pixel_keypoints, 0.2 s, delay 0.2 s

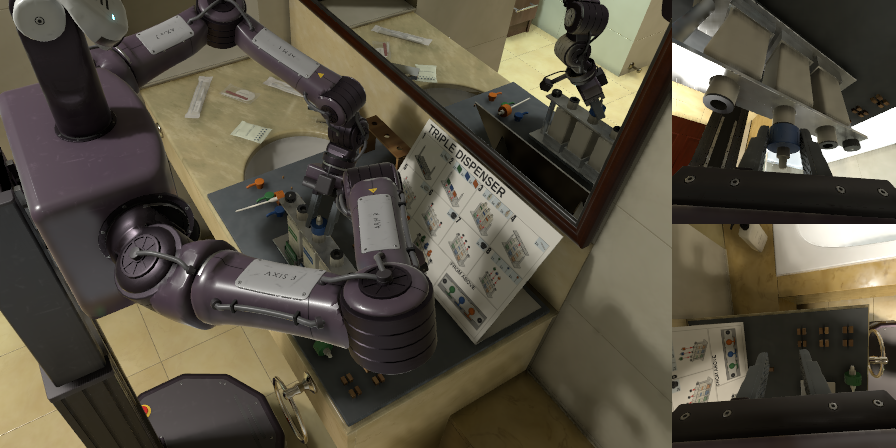R 122 146 1026, 29 68 67, -83 53 -17, 35. L -34 4 1205, -28 92 26, 87 36 -34, 35. Base. Camera 1080, 1 -68 -73

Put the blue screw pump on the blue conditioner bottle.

R551556500 L499425505487507510479502500 B500500500
